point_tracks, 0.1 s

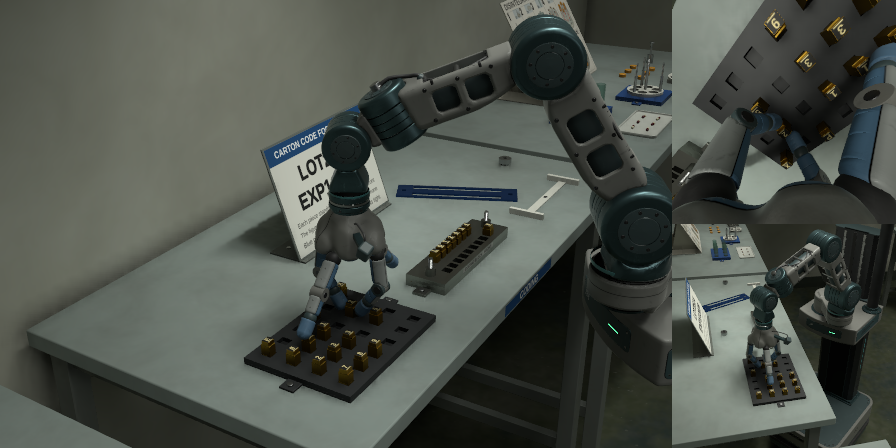R 24 120 1336, 3 91 42, -84 -21 51, 15, tips 0 -17 158, 124 0 138, 0 17 157, -124 0 138. Base. Camera 1604, -3 -91 -42
0: (348.9, 230.7, 1.285)
1: (360.2, 304.5, 1.327)
2: (340.7, 298.5, 1.345)
3: (0.000, -0.017, 0.158)
4: (0.124, 0.000, 0.138)
5: (0.000, 0.017, 0.157)
6: (-0.124, 0.000, 0.138)
base: (0.000, 0.000, 0.000)

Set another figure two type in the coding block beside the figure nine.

0: (349.0, 231.0, 1.285)
1: (356.0, 303.4, 1.331)
2: (344.9, 300.0, 1.341)
3: (0.000, -0.011, 0.158)
5: (0.000, 0.012, 0.157)
6: (-0.123, 0.000, 0.138)
